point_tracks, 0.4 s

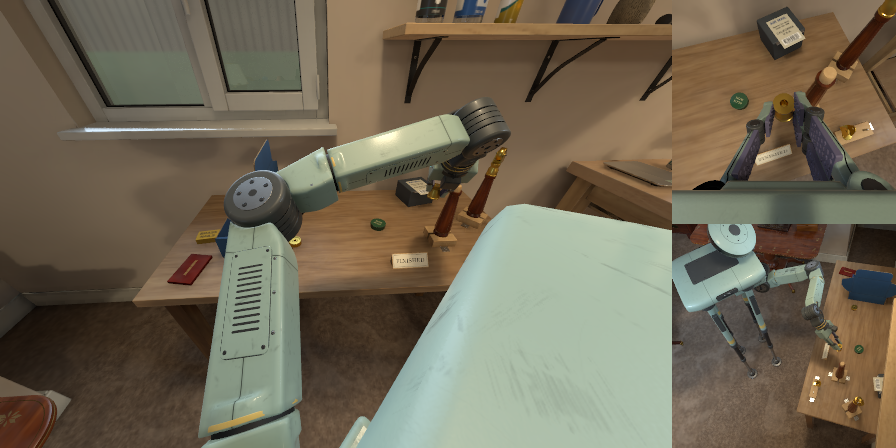R 269 -99 596, 17 22 96, 97 14 -20, 23. Base. Camera 1273, 0 -80 -61
0: (451.1, 164.8, 0.481)
1: (427.6, 185.0, 0.601)
2: (444.9, 186.7, 0.592)
base: (0.000, 0.000, 0.000)

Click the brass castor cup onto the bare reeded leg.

0: (478.1, 151.7, 0.447)
1: (458.7, 174.6, 0.563)
2: (467.5, 176.0, 0.556)
